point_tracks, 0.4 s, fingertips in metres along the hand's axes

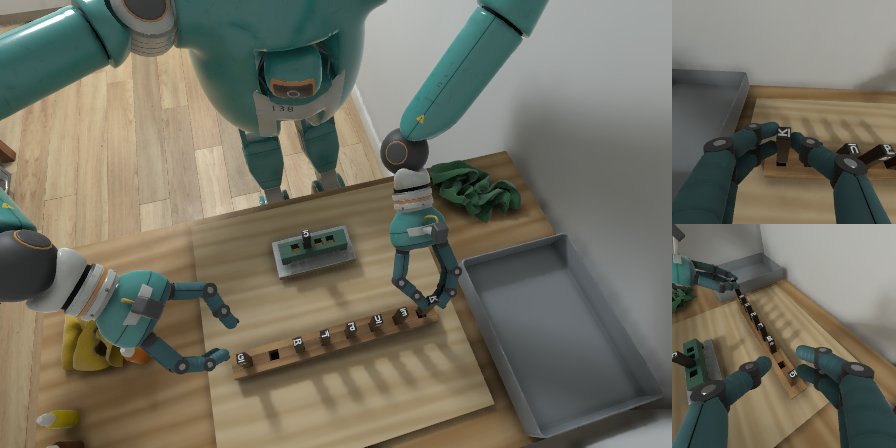R -154 151 499, 73 46 50, -24 86 -44, 26, tips 0 -22 146, 12 21 146, -12 21 146. L 150 118 595, 20 97 13, -97 22 -14, 9, tips 0 13 145, 12 -13 146, -12 -13 146. Base. Camera 1551, 3 -45 -89
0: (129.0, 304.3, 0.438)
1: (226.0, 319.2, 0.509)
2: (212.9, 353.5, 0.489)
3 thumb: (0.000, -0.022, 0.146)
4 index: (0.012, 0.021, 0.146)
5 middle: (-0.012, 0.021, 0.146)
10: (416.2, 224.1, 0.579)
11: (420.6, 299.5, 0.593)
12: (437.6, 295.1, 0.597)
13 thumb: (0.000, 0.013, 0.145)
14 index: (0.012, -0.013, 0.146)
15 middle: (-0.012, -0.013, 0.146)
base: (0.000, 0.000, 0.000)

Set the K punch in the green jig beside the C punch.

0: (129.1, 304.1, 0.439)
1: (226.1, 319.0, 0.509)
2: (213.0, 353.4, 0.489)
3 thumb: (0.000, -0.022, 0.145)
10: (429.3, 193.7, 0.533)
11: (412.6, 274.9, 0.547)
12: (426.3, 276.2, 0.547)
13 thumb: (0.000, 0.002, 0.140)
14 index: (0.012, -0.003, 0.142)
15 middle: (-0.012, -0.003, 0.142)
